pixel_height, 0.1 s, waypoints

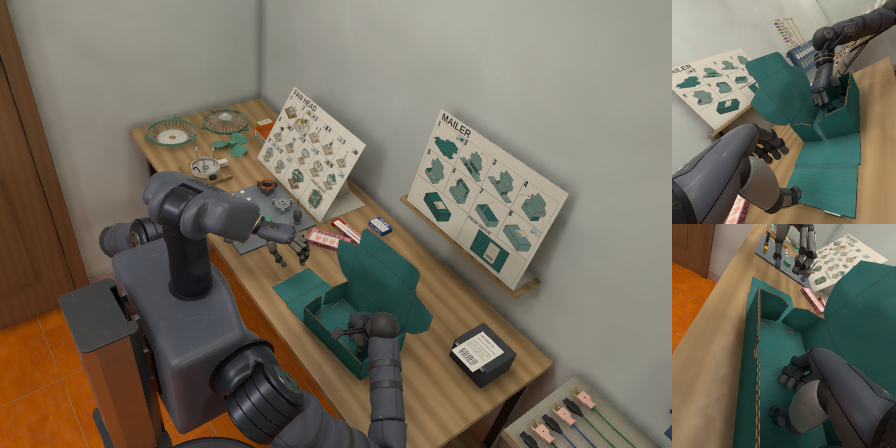R 166 1195 886, 1 100 -1, -21 1 98, 30, tips 14 22 124, 21 67 124, 4 67 124, -13 70 121, -28 73 109. L -17 1131 1111, 45 88 -16, -85 48 20, 47, tips 15 -16 125, 21 -78 125, 4 -78 125, -13 -78 122, -27 -80 109. Base. Camera 1211, 6 66 75, 100 -9 0

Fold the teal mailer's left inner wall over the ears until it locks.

R355348000498499501486t501511498i500496500m500500500r500499500 L290263061495521476499t500501500i500501500m500501500r500500500l500499500 B500500500
